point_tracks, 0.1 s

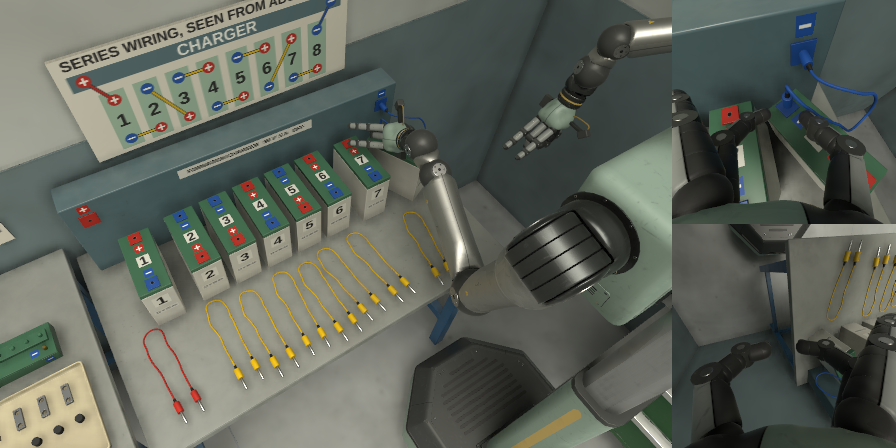R 523 -199 1288, -30 67 68, -80 21 -56, 25, tips 0 -22 129, 23 100 131, 0 20 131, -23 96 135. L 136 -257 1351, -27 -32 91, 96 -12 25, 32, tips 0 27 145, 23 -101 131, 0 -23 147, -23 -101 131. Base. Camera 1918, 2 -57 -82
0: (560.2, 110.5, 1.206)
1: (537.1, 146.9, 1.301)
2: (527.3, 148.9, 1.276)
3: (0.000, -0.022, 0.129)
4: (0.023, 0.100, 0.131)
5: (0.000, 0.020, 0.131)
6: (-0.023, 0.096, 0.135)
10: (401.0, 137.0, 1.242)
11: (392.6, 129.7, 1.357)
12: (375.1, 131.0, 1.344)
13: (0.000, 0.027, 0.145)
14: (0.023, -0.101, 0.131)
15: (0.000, -0.023, 0.147)
16: (-0.023, -0.101, 0.131)
base: (0.000, 0.000, 0.000)

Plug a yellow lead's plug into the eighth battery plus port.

0: (560.0, 110.5, 1.206)
1: (537.0, 146.9, 1.301)
2: (527.2, 149.0, 1.276)
3: (0.000, -0.022, 0.130)
4: (0.023, 0.103, 0.128)
6: (-0.023, 0.100, 0.131)
10: (392.2, 142.8, 1.210)
11: (386.5, 134.5, 1.326)
12: (367.1, 135.5, 1.313)
14: (0.023, -0.103, 0.129)
15: (0.000, -0.025, 0.147)
16: (-0.023, -0.103, 0.128)
